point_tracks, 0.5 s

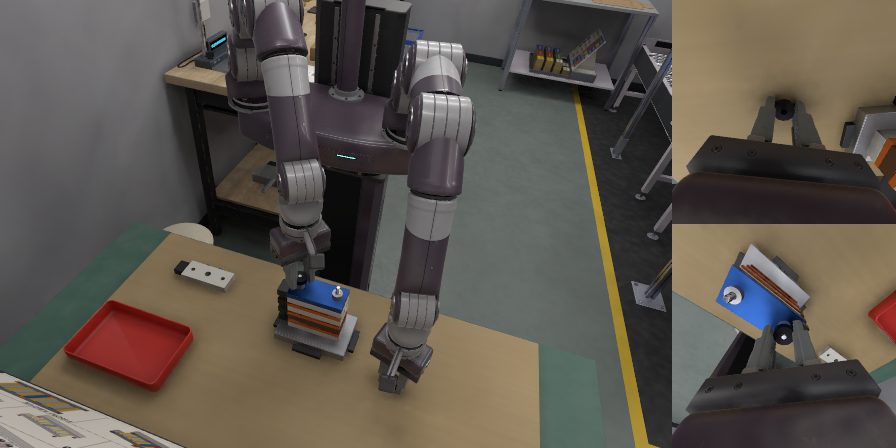R -67 99 814, -6 74 67, -87 29 -40, 27. L 108 295 819, -6 75 66, -82 -42 40, 26. Base. Camera 784, 6 -74 -66
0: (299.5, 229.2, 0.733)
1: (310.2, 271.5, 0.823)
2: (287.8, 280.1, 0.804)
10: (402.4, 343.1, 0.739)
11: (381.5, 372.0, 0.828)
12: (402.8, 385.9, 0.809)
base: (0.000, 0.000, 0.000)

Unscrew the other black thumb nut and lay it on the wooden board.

0: (299.0, 229.5, 0.732)
1: (300.2, 272.4, 0.820)
2: (296.5, 280.1, 0.805)
10: (402.8, 341.9, 0.736)
11: (376.2, 367.4, 0.830)
12: (409.1, 388.7, 0.801)
